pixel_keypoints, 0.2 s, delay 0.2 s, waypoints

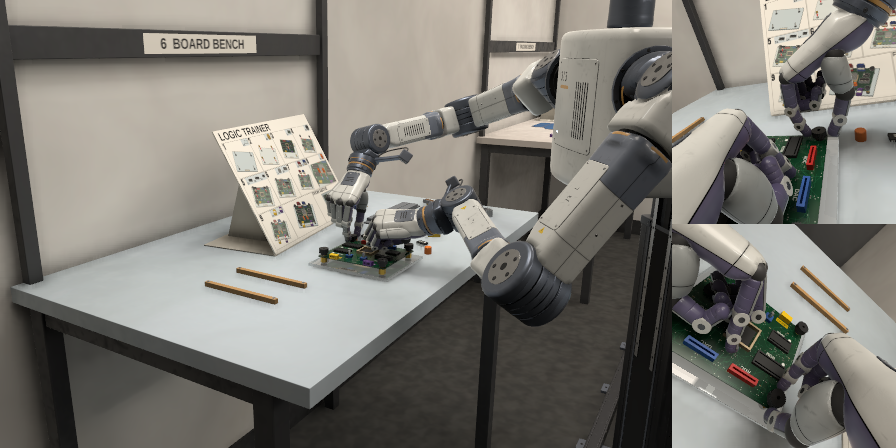R 36 22 1395, 0 96 26, -53 22 -82, 11, tips 16 29 124, 15 65 126, 7 45 70, -10 41 62, -22 41 56. L 89 47 1335, -32 64 70, 92 38 8, 0, tips 21 -44 81, 17 -51 125, 6 -44 74, -10 -40 66, -22 -39 59. Base. Camera 433, 0 -96 -27

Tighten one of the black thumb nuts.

R514435501517511499512515503t489502500i510499500m500500499r500500500l500500500 L559485504542544503534540503t501500501i498494501m500500500r500500500l500500500 B500500500
